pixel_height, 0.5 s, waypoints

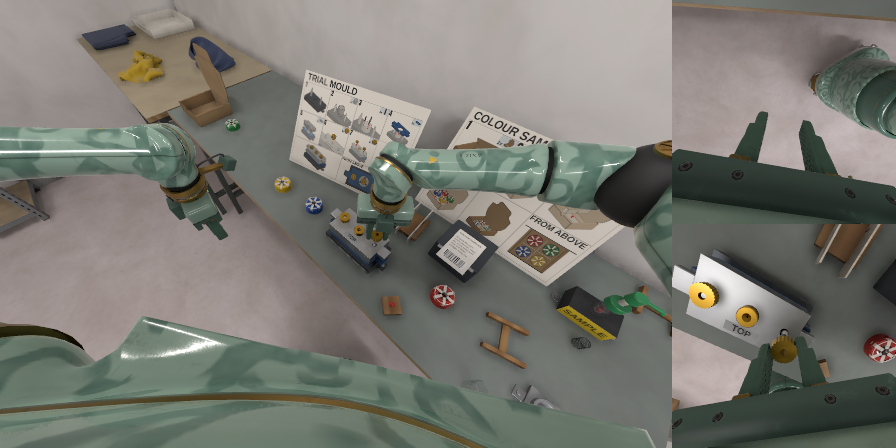R 100 487 298, 0 100 -1, 100 0 -7, 29. L -267 443 291, 0 100 0, 56 0 -83, 39. Base. Camera 612, 0 83 56, 100 0 0

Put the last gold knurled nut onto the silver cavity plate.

R376234121500499500471 L217226170 B500500500
